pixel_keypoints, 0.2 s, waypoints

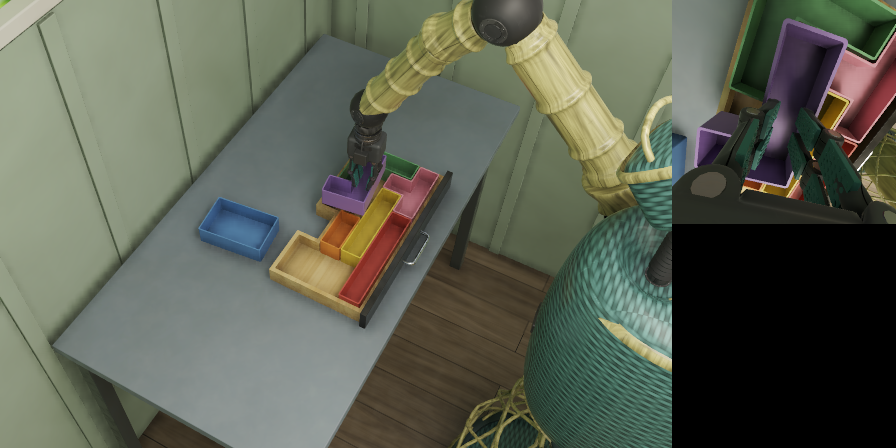R 69 -114 1880, -2 61 79, 93 30 -21, 29. Camera 1553, 2 -61 -80

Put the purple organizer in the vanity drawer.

R532377508519422510540433507
